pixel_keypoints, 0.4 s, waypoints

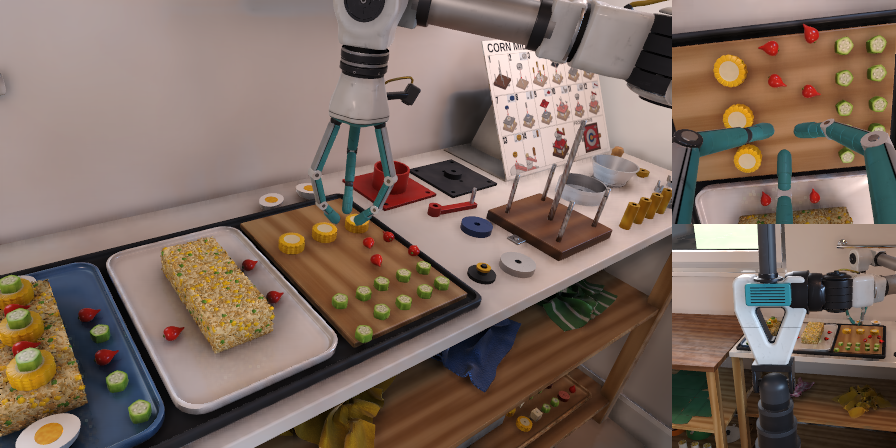R 16 -16 741, -9 86 50, -2 50 -86, 24, tips 0 -18 200, 16 9 199, -16 10 200. Camera 458, 9 -86 -51

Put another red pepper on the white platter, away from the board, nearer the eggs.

R544389571534487563534506571t500500500i500500500m500501499
